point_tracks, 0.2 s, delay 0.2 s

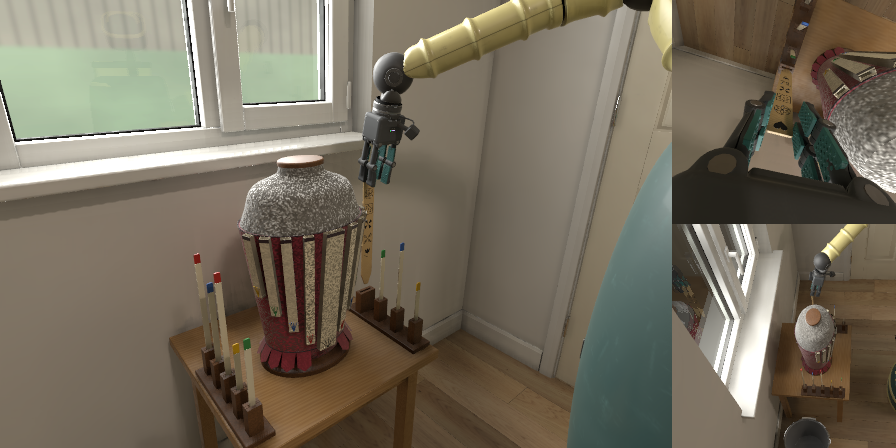R 93 -118 976, -12 87 49, -79 21 -58, 34. Base. Camera 627, 0 -94 -35
0: (382.9, 124.7, 0.918)
1: (382.0, 172.4, 0.992)
2: (365.5, 175.6, 0.960)
base: (0.000, 0.000, 0.000)

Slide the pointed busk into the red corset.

0: (386.7, 81.0, 0.881)
1: (383.2, 133.8, 0.953)
2: (369.6, 135.4, 0.928)
